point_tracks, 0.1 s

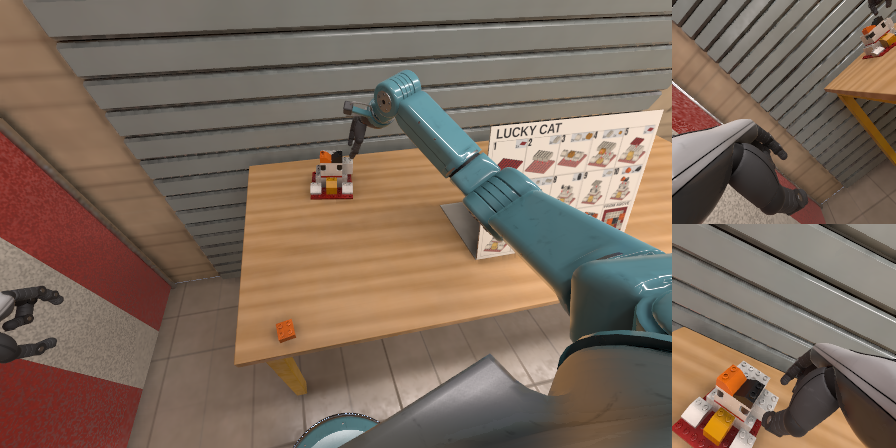R 44 -212 681, -29 63 72, -4 -76 64, 28, tips 15 17 124, 15 77 125, 6 43 74. L -456 154 390, -8 37 93, 22 91 -34, 32, tips 16 -15 124, 15 -79 126, 6 -44 74. Base. Head -25 49. Camera 509, 0 -66 -76
0: (367.4, 104.5, 0.594)
1: (351.4, 151.6, 0.666)
2: (350.0, 141.9, 0.697)
3: (0.015, 0.017, 0.124)
4: (0.015, 0.077, 0.125)
5: (0.006, 0.043, 0.074)
10: (-57.6, 320.1, 0.279)
11: (45.5, 337.6, 0.381)
12: (51.5, 303.3, 0.399)
13: (0.016, -0.015, 0.124)
14: (0.015, -0.079, 0.126)
15: (0.006, -0.044, 0.074)
base: (0.000, 0.000, 0.000)
head: (-0.436, 0.856)

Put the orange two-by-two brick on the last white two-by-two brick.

0: (371.4, 111.0, 0.554)
1: (356.2, 161.9, 0.621)
2: (351.5, 151.2, 0.652)
4: (0.015, 0.078, 0.125)
5: (0.006, 0.044, 0.075)
10: (-57.6, 320.2, 0.279)
11: (45.4, 337.7, 0.381)
12: (51.5, 303.4, 0.399)
15: (0.006, -0.044, 0.075)
